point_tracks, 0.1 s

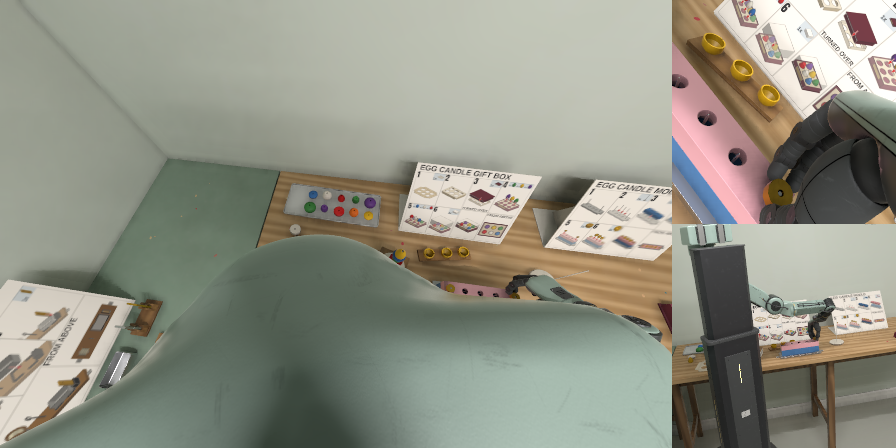R 604 243 749, 0 44 90, -21 -88 43, 22, tips 20 35 149, 30 75 150, 8 76 149, -13 48 80. Base. Camera 1684, 0 -44 -90
0: (546.0, 289.6, 0.642)
1: (519.2, 302.1, 0.740)
2: (512.2, 289.4, 0.758)
3: (0.020, 0.035, 0.149)
4: (0.030, 0.075, 0.150)
5: (0.008, 0.076, 0.149)
6: (-0.013, 0.048, 0.080)
base: (0.000, 0.000, 0.000)

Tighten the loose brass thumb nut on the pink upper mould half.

0: (546.1, 289.5, 0.642)
1: (518.6, 301.9, 0.741)
2: (512.8, 289.4, 0.758)
3: (0.020, 0.033, 0.148)
4: (0.030, 0.071, 0.150)
5: (0.008, 0.075, 0.149)
6: (-0.013, 0.049, 0.079)
